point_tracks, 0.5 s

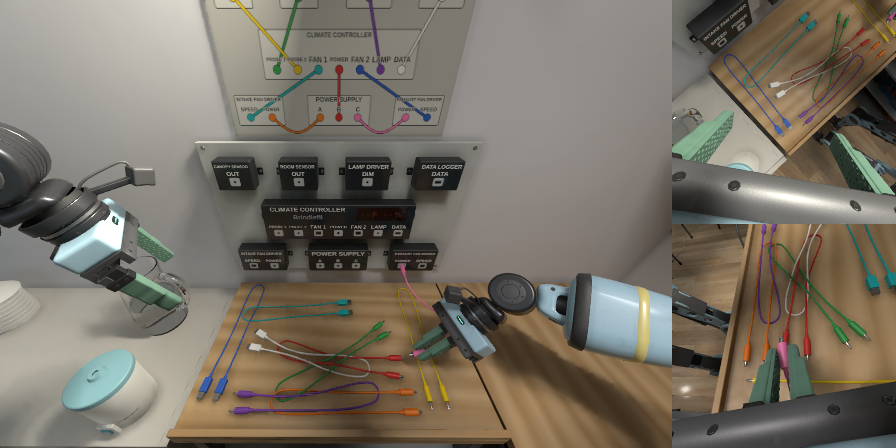R 184 269 477, -69 66 29, -19 -55 82, 11. L -268 80 353, 30 66 69, 58 45 -68, 110. Base. Head 0 34. Camera 579, 0 -83 -55
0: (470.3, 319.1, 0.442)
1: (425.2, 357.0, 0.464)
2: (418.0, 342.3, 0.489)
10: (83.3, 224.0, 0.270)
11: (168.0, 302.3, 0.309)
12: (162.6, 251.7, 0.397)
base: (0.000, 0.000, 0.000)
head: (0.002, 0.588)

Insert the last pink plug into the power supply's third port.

0: (460.5, 324.9, 0.424)
1: (406.2, 340.2, 0.486)
2: (406.8, 331.8, 0.502)
10: (83.2, 224.2, 0.270)
11: (168.0, 302.5, 0.309)
12: (162.6, 251.8, 0.398)
head: (0.002, 0.586)
